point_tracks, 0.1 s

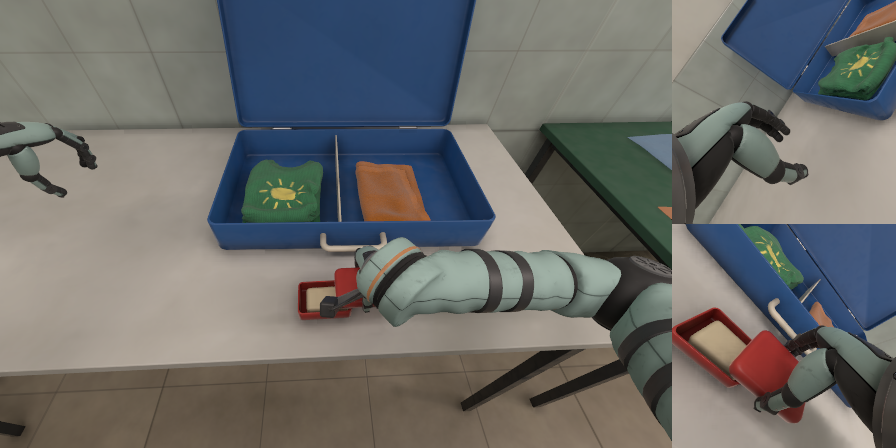R 48 105 505, -1 67 75, -6 -75 66, 67, tips 13 1 105, 18 81 106, 3 81 105. L -394 -72 443, 1 53 85, -29 82 -50, 44, tips 12 -11 104, 18 -67 105, 3 -68 105. Base. Head -3 36. Camera 508, 1 -66 -75
0: (369.9, 241.1, 0.415)
1: (366.3, 308.5, 0.476)
2: (360.0, 263.2, 0.534)
3: (0.013, 0.001, 0.105)
4: (0.018, 0.081, 0.106)
5: (0.003, 0.081, 0.105)
10: (-6.6, 105.9, 0.341)
11: (56.4, 191.0, 0.427)
12: (87.7, 159.8, 0.459)
13: (0.012, -0.011, 0.104)
14: (0.018, -0.067, 0.105)
15: (0.003, -0.068, 0.105)
base: (0.000, 0.000, 0.000)
head: (-0.052, 0.627)

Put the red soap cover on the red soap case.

0: (353.9, 241.3, 0.414)
1: (351.7, 304.5, 0.479)
2: (347.7, 266.9, 0.528)
3: (0.014, 0.013, 0.105)
4: (0.018, 0.072, 0.107)
5: (0.003, 0.078, 0.105)
10: (-6.8, 105.9, 0.341)
11: (56.3, 191.1, 0.427)
12: (87.7, 159.7, 0.459)
